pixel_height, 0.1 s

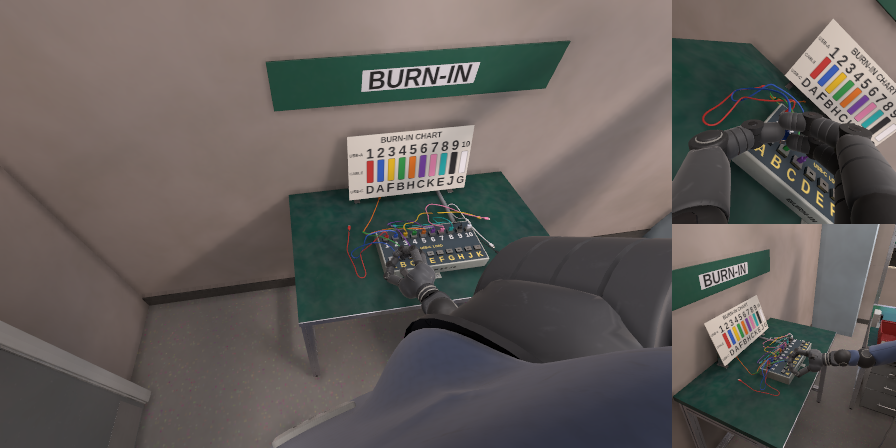R 192 828 555, -29 35 89, 72 -54 44, 0, tips 0 -11 158, 15 3 158, -15 14 162. Base. Head -35 50. Camera 953, 0 77 64, 100 0 0

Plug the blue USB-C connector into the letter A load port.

R394254121511525534500t500505497i500499499m500492495 B500500500 E501500
